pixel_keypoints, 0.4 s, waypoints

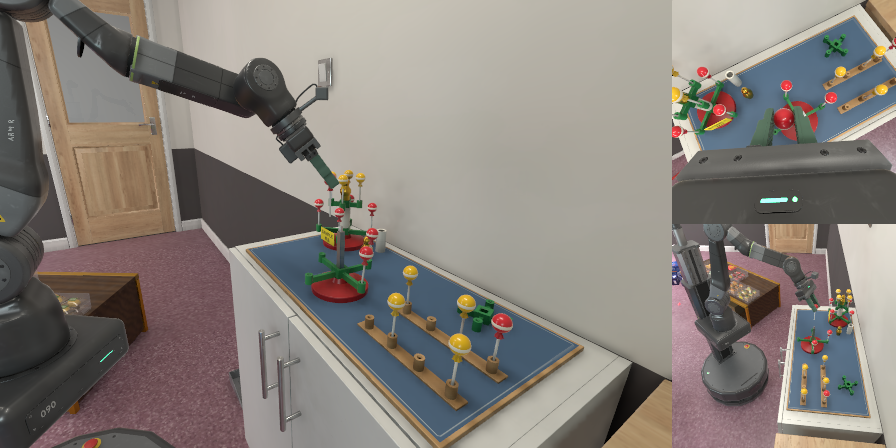R -11 -91 709, 59 74 32, 15 30 -94, 25. Base. Camera 378, 2 -95 -32

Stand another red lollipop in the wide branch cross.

R453414570485474565488481578 B500500500
